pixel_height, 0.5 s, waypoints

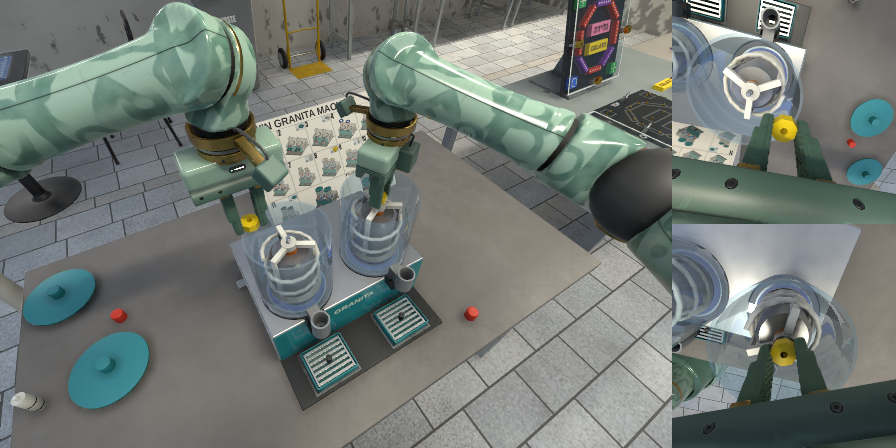R 76 376 397, 0 100 1, 50 -1 87, 23. L -121 325 292, -1 100 -1, -86 -1 -50, 23. Base. Head 0 49. Camera 656, 0 75 66, 100 0 0

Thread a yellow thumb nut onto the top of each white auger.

R379195278500500500477 L285223303501500499477 B500500500 E500500
